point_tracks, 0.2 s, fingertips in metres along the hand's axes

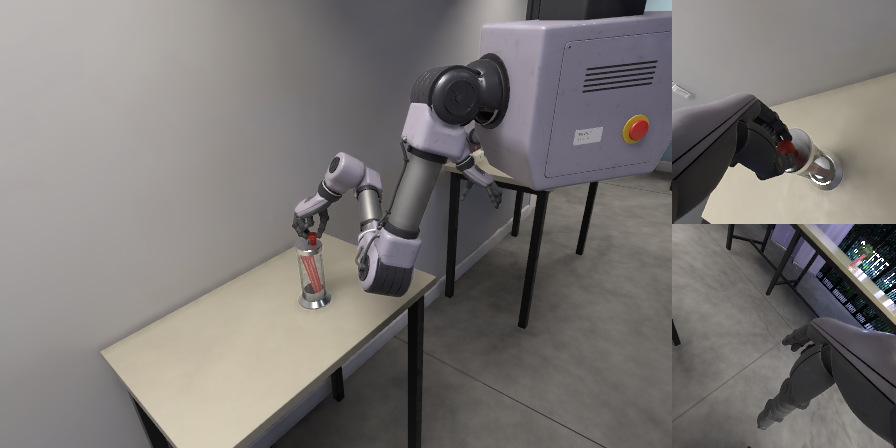R 508 -85 1494, 5 87 50, 93 15 -35, 96, tips 15 -12 123, 26 105 124, 5 106 125, -16 106 122, -40 102 103. L -64 27 1174, 6 89 46, 97 6 -23, 17, tips 14 -31 123, 22 -62 125, 5 -64 124, -12 -43 56, -28 -40 50. Base. Camera 763, -8 -89 -45
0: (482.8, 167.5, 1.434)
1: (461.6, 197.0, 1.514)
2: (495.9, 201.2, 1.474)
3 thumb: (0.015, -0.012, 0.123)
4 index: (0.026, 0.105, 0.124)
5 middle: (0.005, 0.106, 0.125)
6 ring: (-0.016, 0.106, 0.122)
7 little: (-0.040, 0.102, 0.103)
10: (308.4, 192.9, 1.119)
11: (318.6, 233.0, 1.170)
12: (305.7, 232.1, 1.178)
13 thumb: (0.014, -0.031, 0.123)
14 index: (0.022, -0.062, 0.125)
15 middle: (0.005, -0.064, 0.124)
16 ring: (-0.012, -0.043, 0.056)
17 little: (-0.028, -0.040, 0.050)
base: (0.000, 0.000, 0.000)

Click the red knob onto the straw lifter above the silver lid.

0: (483.7, 167.4, 1.433)
1: (462.6, 197.0, 1.513)
2: (496.9, 201.1, 1.473)
10: (310.3, 200.0, 1.126)
11: (318.5, 239.6, 1.176)
12: (310.8, 239.2, 1.182)
13 thumb: (0.019, -0.069, 0.105)
14 index: (0.020, -0.042, 0.117)
15 middle: (0.005, -0.045, 0.116)
16 ring: (-0.012, -0.043, 0.055)
